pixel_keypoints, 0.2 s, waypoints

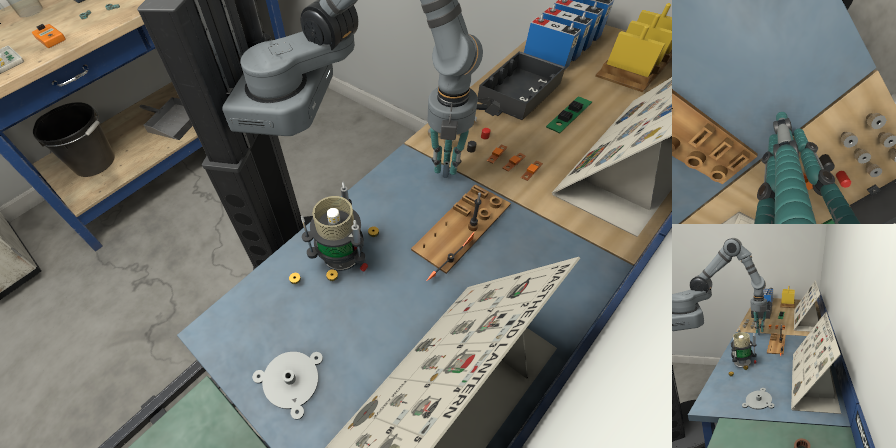R 268 -143 1077, 12 61 79, -72 -49 49, 27. Base. Camera 1667, -12 -61 -78

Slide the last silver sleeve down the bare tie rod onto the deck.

R612354500612414506605409494 B500500500
